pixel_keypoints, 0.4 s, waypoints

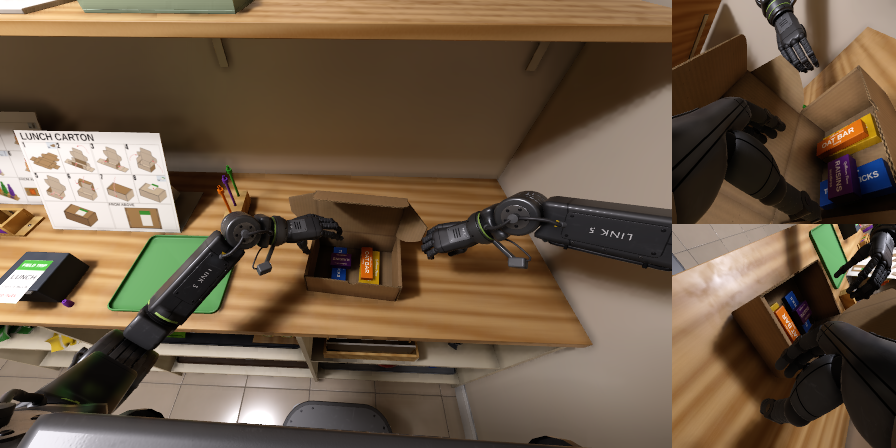R 252 72 592, 15 41 90, -99 8 13, 32, tips 12 17 104, 18 62 106, 4 62 106, -10 62 102, -23 64 92. L -31 49 609, 38 40 83, -88 44 19, 79, tips 13 6 104, 18 -85 105, 3 -85 105, -10 -85 102, -23 -82 89. Base. Head 3 50. Camera 632, 0 -64 -77

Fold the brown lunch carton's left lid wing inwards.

R618516500613542501593544499t500500500i500501500r500499500l500500500 L430496524458547487484498487t500500500i500501500m500500500r500501500l499498499 B500500500
